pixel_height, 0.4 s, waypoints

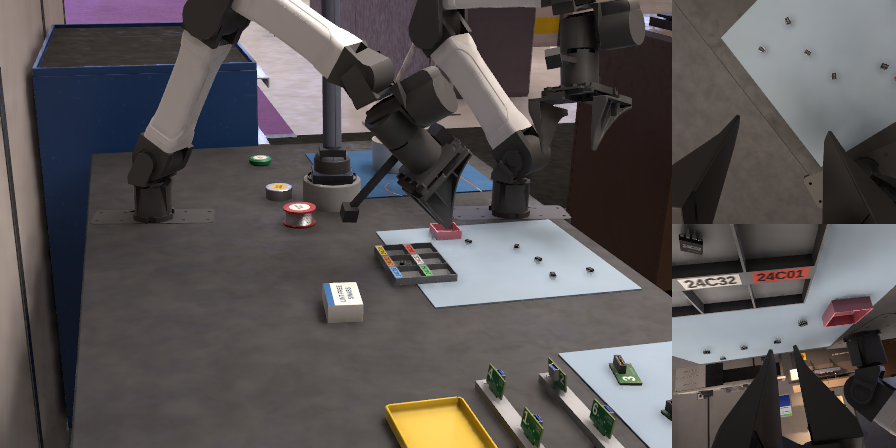R 161 446 1261, 65 71 26, -37 0 93, 18. L 351 343 1311, 2 93 -35, -78 24 58, 75. Camera 502, 0 34 94, 100 -1 0

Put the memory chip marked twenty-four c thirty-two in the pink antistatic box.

R465219044501461500499
